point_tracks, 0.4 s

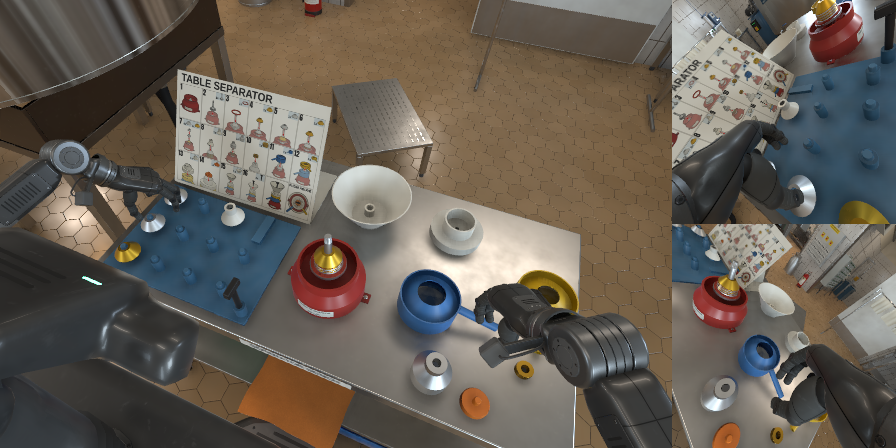R 254 173 645, 0 60 80, -13 -79 60, 26, tips 15 26 124, 24 67 125, 7 67 125, -10 41 66, -21 40 59. L -428 -33 937, 0 61 79, -92 31 -24, 69, tips 15 -5 125, 24 -89 126, 6 -89 125, -10 -40 66, -21 -39 59. Base. Camera 810, 1 -61 -79
0: (516.7, 295.1, 0.549)
1: (494.6, 341.9, 0.631)
2: (484.4, 315.4, 0.658)
3: (0.015, 0.026, 0.124)
4: (0.024, 0.067, 0.125)
5: (0.007, 0.067, 0.125)
6: (-0.010, 0.041, 0.066)
7: (-0.021, 0.040, 0.059)
10: (135.9, 173.6, 0.842)
11: (136.6, 214.8, 0.927)
12: (175.0, 203.6, 0.948)
13: (0.015, -0.005, 0.125)
14: (0.024, -0.089, 0.126)
15: (0.006, -0.089, 0.125)
16: (-0.010, -0.040, 0.066)
17: (-0.021, -0.039, 0.059)
base: (0.000, 0.000, 0.000)

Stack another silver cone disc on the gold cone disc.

0: (516.5, 294.9, 0.549)
1: (494.4, 341.9, 0.631)
2: (484.1, 315.1, 0.659)
3: (0.014, 0.027, 0.124)
4: (0.025, 0.068, 0.125)
6: (-0.010, 0.041, 0.065)
10: (124.5, 175.4, 0.866)
11: (126.0, 215.4, 0.950)
12: (163.7, 204.5, 0.972)
14: (0.024, -0.088, 0.126)
